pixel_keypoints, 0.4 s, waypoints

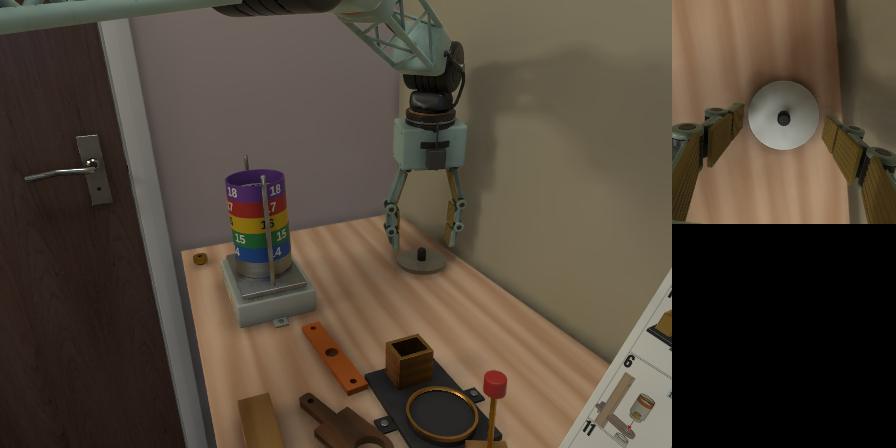R 178 26 981, 3 89 46, 99 -7 7, 102. Camera 1273, -3 -92 -39

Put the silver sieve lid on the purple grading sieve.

R587455510568536513601532508
